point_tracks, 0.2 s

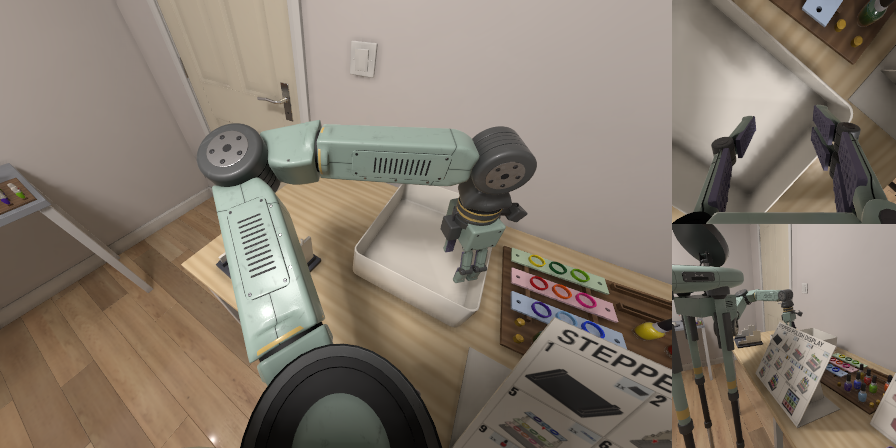R 261 77 483, 18 67 73, 10 72 -69, 64. Base. Camera 1348, 0 -69 -73
0: (471.0, 221.6, 0.396)
1: (447.6, 243.7, 0.511)
2: (466.1, 276.1, 0.454)
base: (0.000, 0.000, 0.000)

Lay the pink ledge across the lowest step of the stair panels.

0: (504.7, 222.9, 0.398)
1: (475.0, 245.6, 0.512)
2: (490.9, 278.4, 0.455)
